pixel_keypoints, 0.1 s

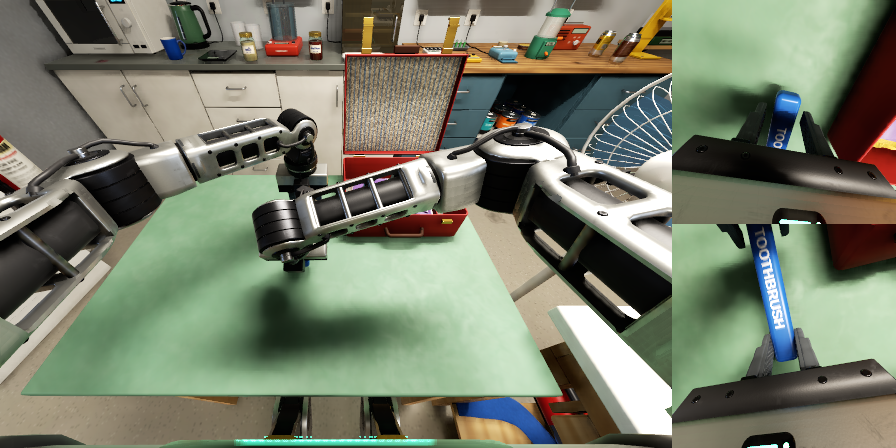R -72 66 485, 0 29 96, 100 -1 1, 29. L -74 -41 581, 0 66 75, 100 -1 1, 48. Base. Head 0 49. Camera 462, 0 -66 -75

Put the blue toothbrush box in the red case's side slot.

R456527500457544500475543500 L465415495 B500500500
